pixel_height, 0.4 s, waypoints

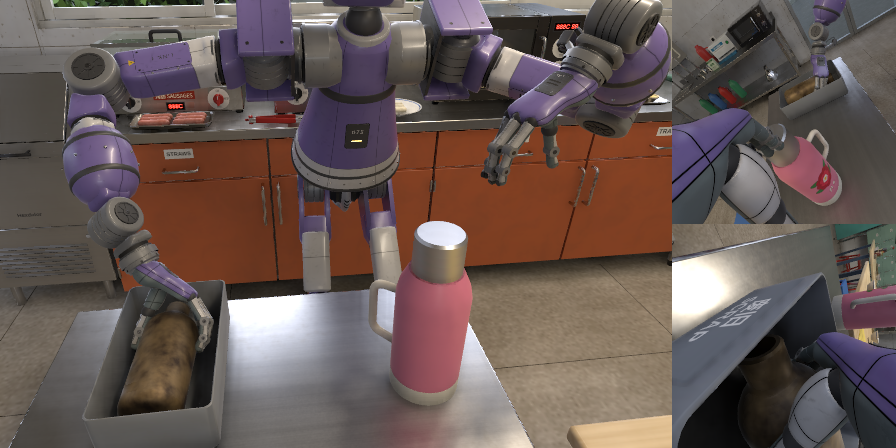R -281 588 609, -5 78 -62, 97 18 14, 88, tips 15 -8 124, 21 95 125, 4 95 126, -13 94 122. L 270 285 655, -1 100 -2, 93 1 38, 96, tips 15 11 123, 21 -104 125, 4 -105 125, -13 -105 122. Base. Camera 633, 0 50 86, 100 0 0

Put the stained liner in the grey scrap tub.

R170341045501499500485t499527503i499483501m501483498r500494501 L523164348502500500500t500500500i500499500m500499500r500500500 B500500500
